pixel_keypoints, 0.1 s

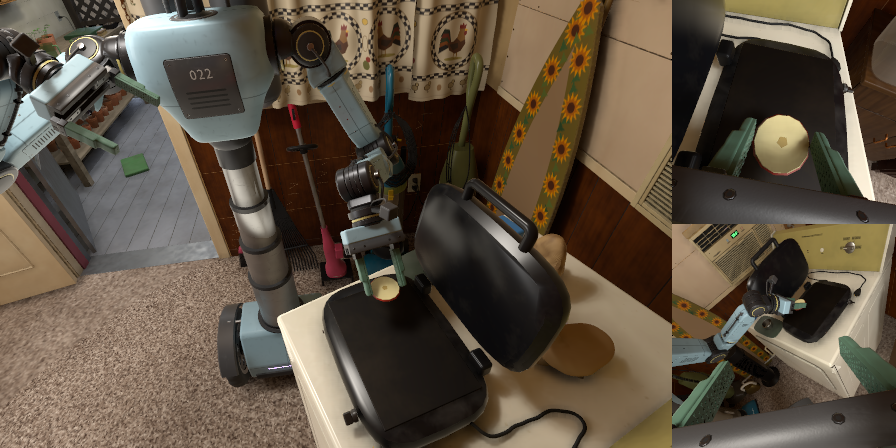R -337 -170 599, 88 44 19, -29 80 -52, 110. L 95 117 701, 25 97 -5, -95 24 -18, 58. Camera 702, -7 -75 -65

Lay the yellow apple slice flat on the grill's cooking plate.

R223290500318309500273386500 L539524471536624471572609469
